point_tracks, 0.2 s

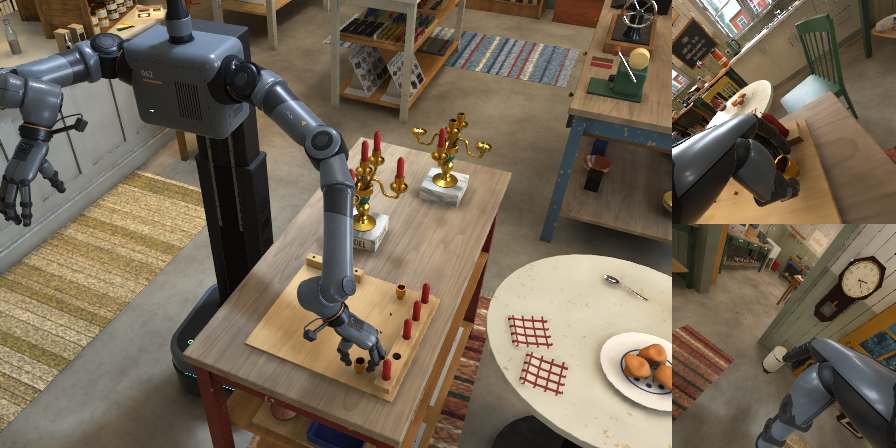R -630 -44 1292, 0 77 63, -36 59 -72, 96, tips 17 -13 122, 29 106 123, 6 107 125, -18 107 121. L 56 329 1429, -1 78 62, -98 -13 16, 35, tips 17 -21 123, 26 -71 125, 6 -72 124, -13 -40 67. Base. Camera 1205, 0 -78 -63
0: (22.4, 154.8, 1.216)
1: (59.3, 187.4, 1.334)
2: (20.9, 218.1, 1.250)
3: (0.017, -0.013, 0.122)
4: (0.029, 0.106, 0.123)
5: (0.006, 0.107, 0.125)
6: (-0.018, 0.107, 0.121)
10: (360.0, 327.8, 1.355)
11: (347.2, 360.0, 1.434)
12: (369.8, 363.9, 1.425)
13: (0.017, -0.021, 0.123)
14: (0.026, -0.071, 0.125)
15: (0.006, -0.072, 0.124)
16: (-0.013, -0.040, 0.067)
base: (0.000, 0.000, 0.000)

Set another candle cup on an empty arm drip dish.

0: (22.4, 154.8, 1.216)
1: (59.3, 187.4, 1.334)
2: (20.8, 218.1, 1.250)
10: (360.0, 327.8, 1.355)
11: (348.4, 360.2, 1.433)
12: (368.5, 363.6, 1.425)
13: (0.017, -0.023, 0.123)
14: (0.026, -0.066, 0.125)
15: (0.006, -0.068, 0.124)
